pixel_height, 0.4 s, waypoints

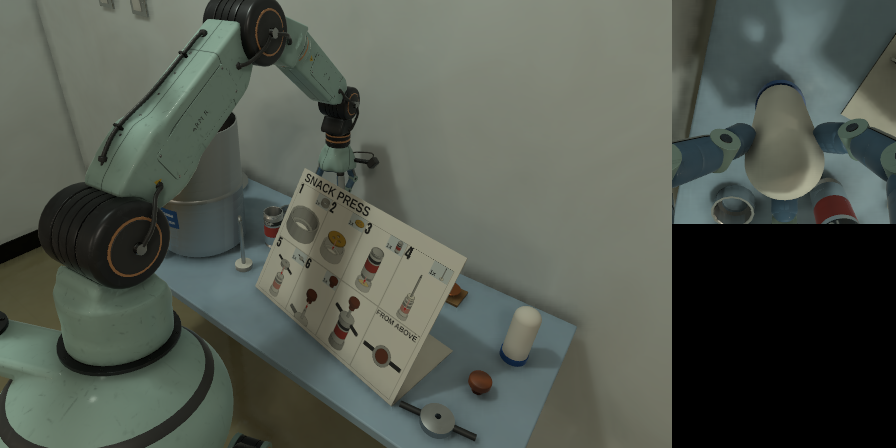R 25 596 998, 1 100 -5, -74 -2 -67, 42, tips 0 -28 146, 25 15 146, -25 15 146. Base. Camera 727, 2 56 83, 100 -4 0

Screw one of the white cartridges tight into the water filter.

R331140291500487500485t500528485i466480477m534480477 B500500500
